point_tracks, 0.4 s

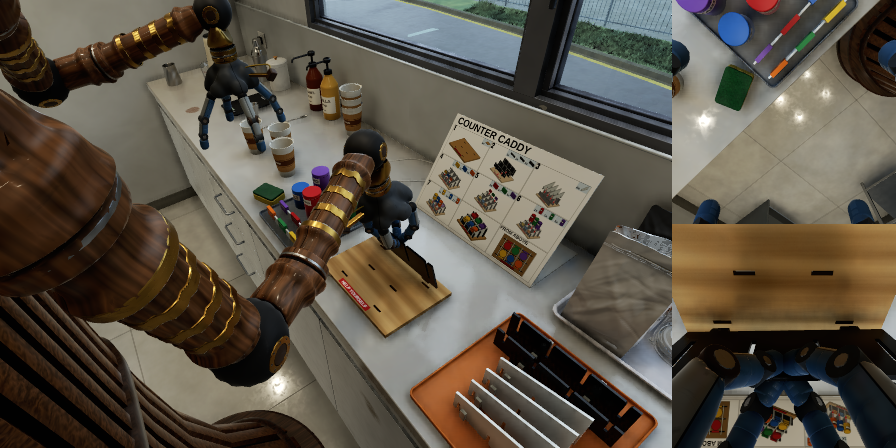R 145 34 945, 32 62 72, 17 -79 59, 4, tips 0 -12 178, 11 -1 177, -1 12 178, -13 1 178. L -244 -251 1032, 9 76 65, 54 51 -67, 195, tips 0 110 179, 110 0 179, 0 -110 179, -110 0 179. Base. Camera 1641, -9 -75 -65
0: (383.5, 205.0, 0.858)
1: (394.3, 241.0, 0.937)
2: (395.1, 232.9, 0.952)
3: (0.000, -0.012, 0.178)
4: (0.011, -0.001, 0.177)
5: (-0.001, 0.012, 0.178)
6: (-0.013, 0.001, 0.178)
10: (231.3, 83.8, 0.954)
11: (259.7, 143.6, 0.960)
12: (228.9, 115.3, 1.104)
13: (0.000, 0.110, 0.179)
14: (0.110, 0.000, 0.179)
15: (0.000, -0.110, 0.179)
16: (-0.110, 0.000, 0.179)
base: (0.000, 0.000, 0.000)

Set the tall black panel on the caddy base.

0: (383.5, 205.9, 0.857)
1: (394.6, 240.9, 0.938)
2: (395.3, 234.2, 0.950)
3: (-0.002, 0.007, 0.166)
4: (-0.012, 0.007, 0.161)
5: (0.006, -0.015, 0.159)
6: (0.013, -0.010, 0.159)
10: (231.1, 83.8, 0.954)
11: (259.6, 143.6, 0.959)
12: (228.8, 115.3, 1.104)
